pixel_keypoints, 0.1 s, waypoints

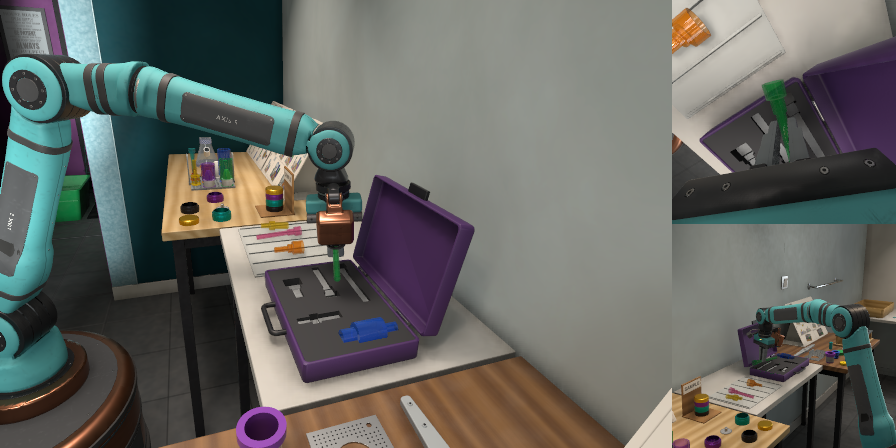R -1 56 861, 3 92 40, 100 -4 1, 12. Camera 452, 4 -93 -37

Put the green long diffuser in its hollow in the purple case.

R507465476503547474515544481
